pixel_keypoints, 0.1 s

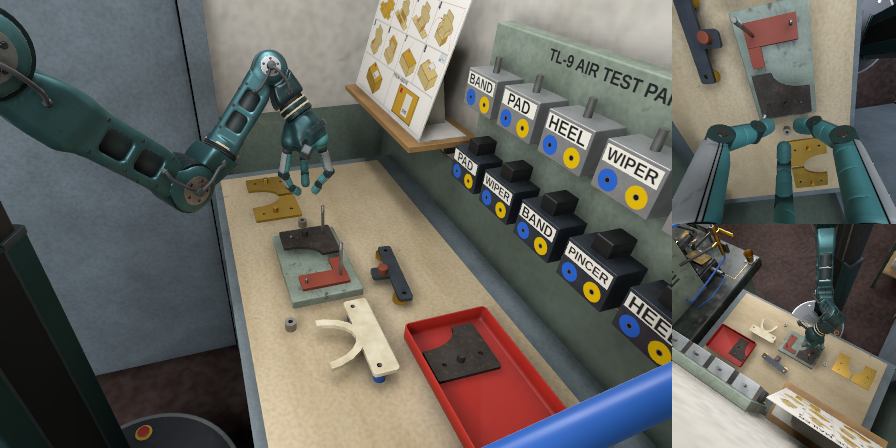R -64 -82 938, 0 82 57, -92 -23 33, 26, tips 0 -21 152, 18 11 153, -18 11 152. Base. Camera 655, 1 -82 -57

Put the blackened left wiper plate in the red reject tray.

R465366512478447511456440512t500500500i499500500m500500500 B500500500
